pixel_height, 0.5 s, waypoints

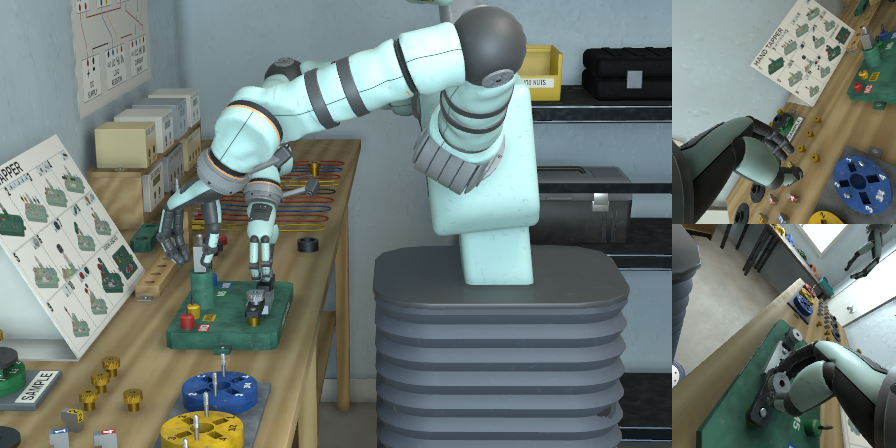R -126 552 1775, 0 100 2, -19 2 -98, 21, tips 13 23 104, 20 56 105, 5 56 105. L -186 400 1360, 0 100 0, 92 0 -39, 19, tips 13 -23 105, 20 -55 105, 5 -55 105. Base. Camera 617, 0 26 97, 100 1 0

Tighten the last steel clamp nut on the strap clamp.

R264271065499619501485t501509498i499494498m501494498 L193255217500500500501t500500500m500499500 B500500500
